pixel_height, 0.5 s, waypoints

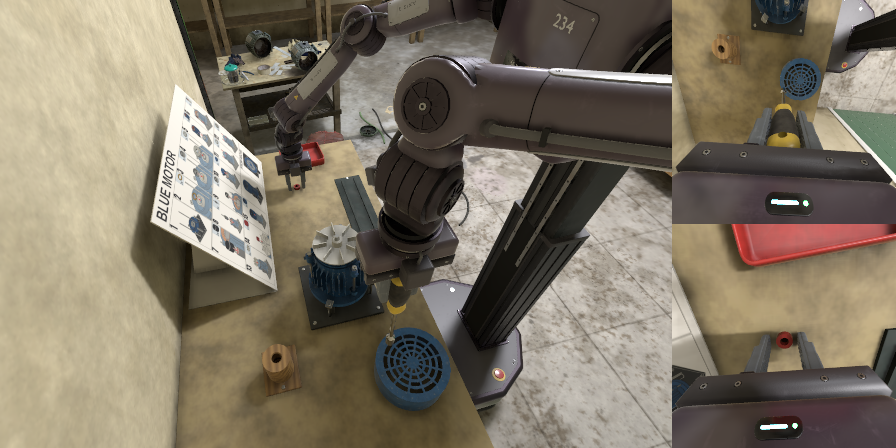R -159 808 891, -1 100 -1, 97 1 23, 36. L 74 434 258, 1 100 3, 97 -1 25, 33. Base. Camera 821, -2 75 66, 100 3 0

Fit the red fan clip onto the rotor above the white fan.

R295184013500500500464 L396288388500500500467
